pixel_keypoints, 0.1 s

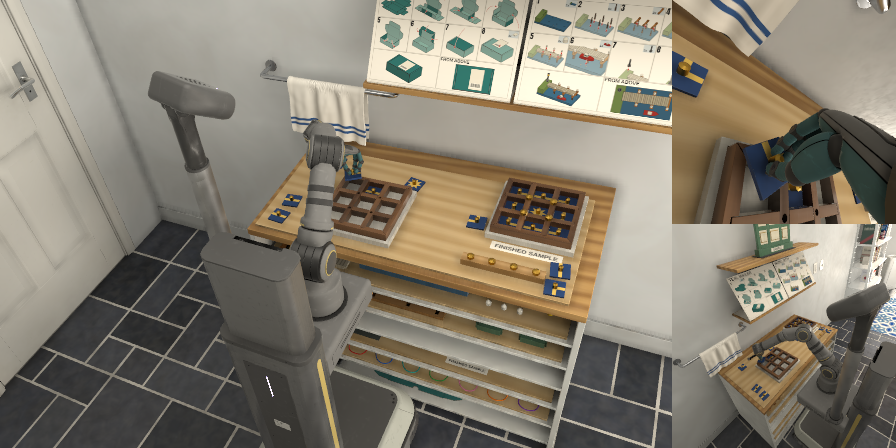R 51 -172 2008, 14 78 61, 84 -42 34, 7, tips 12 29 105, 18 49 105, 4 49 105. Base. Camera 1341, -11 -72 -68

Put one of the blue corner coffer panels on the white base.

R500389479503440477508437474t500505499i500497499m500499500 B500500500
